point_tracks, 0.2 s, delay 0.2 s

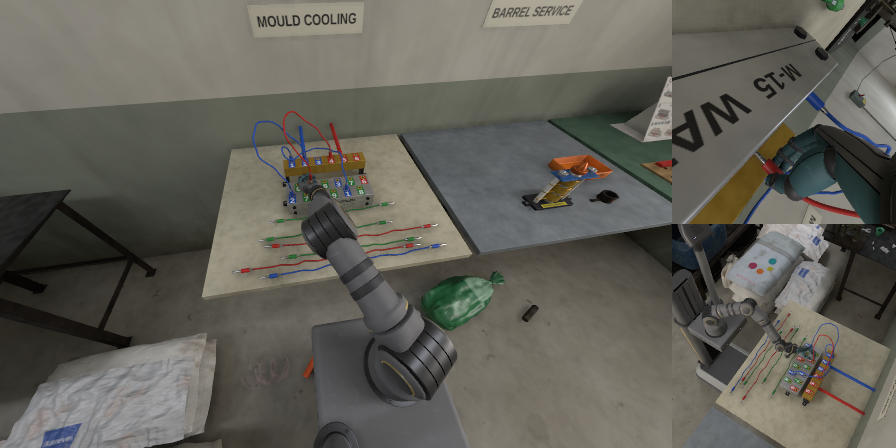R -102 -187 879, 13 -73 67, -99 -7 12, 8, tips 14 28 104, 20 49 105, 7 48 105. Base. Head -9 52. Camera 674, 0 -62 -78
0: (302.0, 195.2, 0.798)
1: (312.6, 175.6, 0.877)
2: (305.5, 175.3, 0.881)
3: (0.014, 0.028, 0.104)
4: (0.020, 0.049, 0.105)
5: (0.007, 0.048, 0.105)
base: (0.000, 0.000, 0.000)
head: (-0.149, 0.899)

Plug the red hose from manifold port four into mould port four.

0: (302.2, 197.9, 0.809)
1: (311.6, 178.3, 0.888)
2: (306.7, 178.0, 0.891)
3: (0.019, 0.067, 0.081)
4: (0.016, 0.031, 0.096)
5: (0.004, 0.026, 0.091)
